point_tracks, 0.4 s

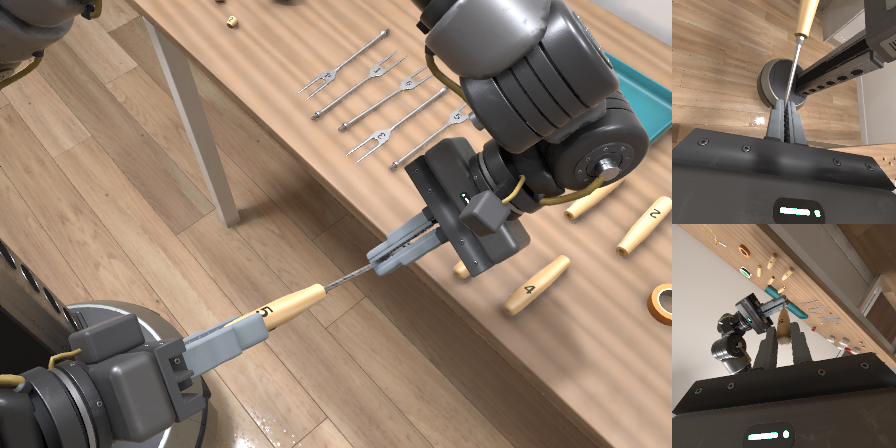R -73 82 475, 68 -26 69, -66 20 73, 19. L 47 32 591, -70 51 51, -50 -85 16, 4. Camera 664, -5 -54 -84
0: (87.5, 405.3, 0.392)
1: (252.6, 329.9, 0.461)
2: (224.6, 333.7, 0.489)
10: (489.6, 189.0, 0.530)
11: (378.3, 246.7, 0.592)
12: (391.2, 268.2, 0.589)

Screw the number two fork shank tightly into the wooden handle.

0: (88.6, 403.1, 0.392)
1: (247.4, 337.2, 0.469)
2: (230.6, 322.4, 0.480)
10: (470.6, 162.6, 0.537)
11: (378.7, 248.1, 0.594)
12: (392.4, 263.7, 0.588)
